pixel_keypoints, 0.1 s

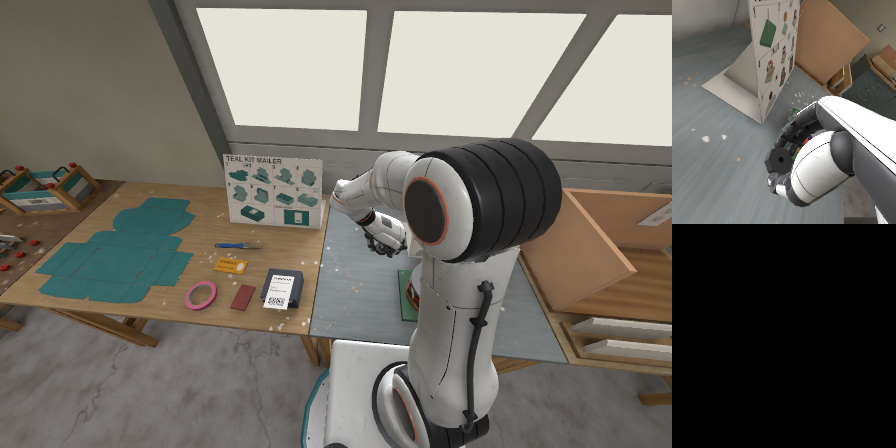R 164 86 819, -1 64 77, 100 7 -4, 38, tips 21 38 176, 34 98 178, 9 96 177, -14 59 80, -31 59 72. Base. Camera 799, 0 -65 -76

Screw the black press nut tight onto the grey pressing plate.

R566511445551541452563546447t501516497i499491498m500493498r500500500l500500500 B500500500
